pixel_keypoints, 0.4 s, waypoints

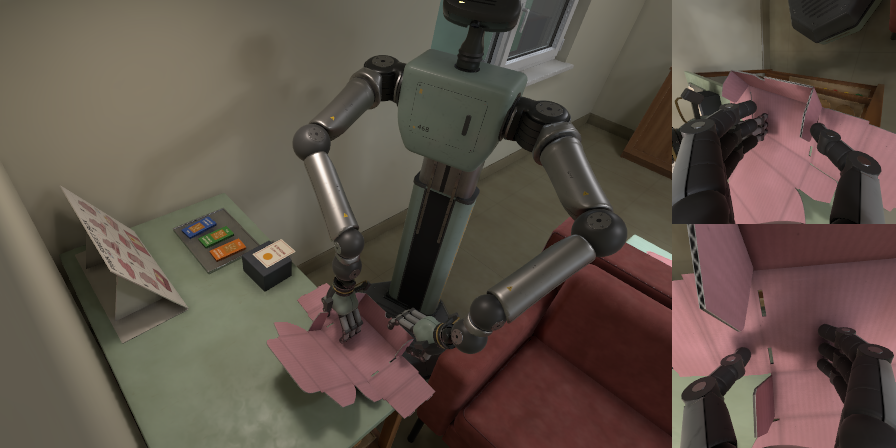R 5 288 1231, -10 78 62, 63 53 -57, 79, tips 0 -49 145, 23 47 146, 0 48 147, -23 48 147. L 183 298 1128, -47 23 85, 42 91 -2, 62, tips 0 40 145, 23 -39 147, 0 -39 146, -23 -39 146. Base. Camera 1824, 7 -75 -65

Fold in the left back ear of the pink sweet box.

R506610508489632509513670506t500496500i500523499m500500500r500500500 L599696502563731464551681469t500500500i500500500m500500500r500500500 B500500500
